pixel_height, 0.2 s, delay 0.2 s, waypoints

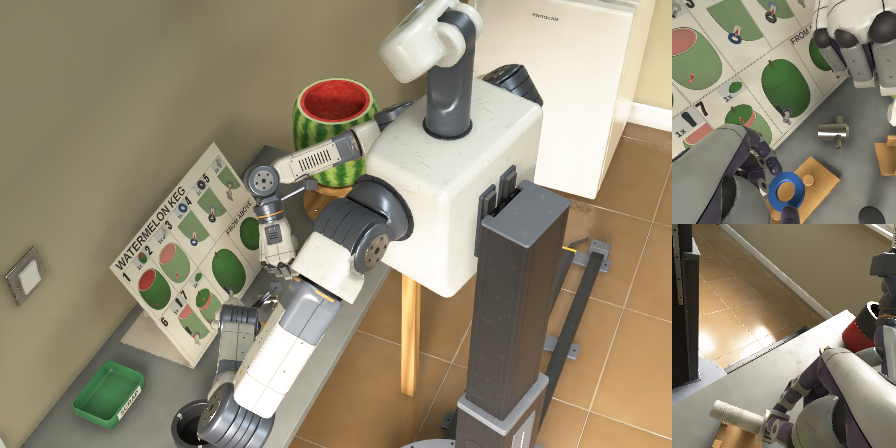R -151 1463 1320, 25 97 1, 3 0 -100, 0, tips 16 38 124, 17 53 125, 6 45 63, -10 43 55, -22 42 50. L -250 1519 1222, 27 94 21, 63 0 -78, 20, tips 17 -22 107, 17 -70 108, 6 -44 67, -10 -42 60, -22 -40 54. Base. Camera 1593, -3 70 71, 100 5 0

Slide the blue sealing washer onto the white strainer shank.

R291257179509518501500t503515494i503483493m500499500r500499500l500500500 L249316110500499500497t500499499i500503499m500500499r500500499l501500499 B500500500
